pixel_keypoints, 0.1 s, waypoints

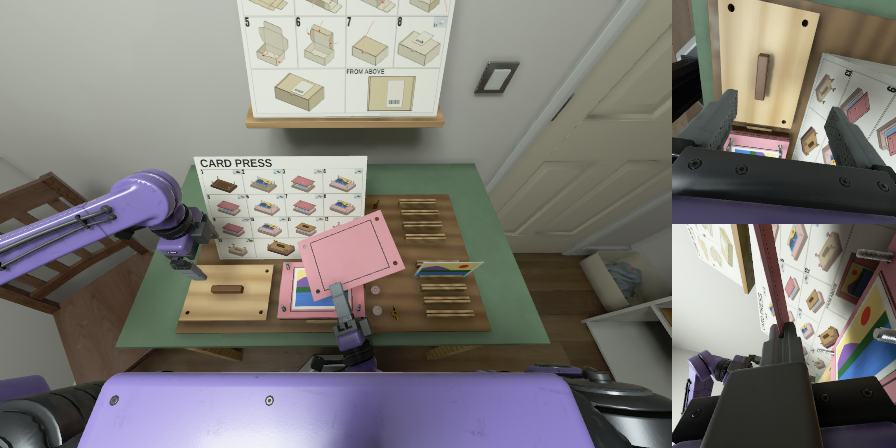R 2 148 582, -31 -89 34, 21 28 94, 3. L -299 70 581, 0 54 84, 0 -84 54, 94. Base. Head 0 57. Camera 703, 0 -54 -84

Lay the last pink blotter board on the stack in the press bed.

R493693483483606512484607499 L342502500376512500362579500 B500500500 E504499
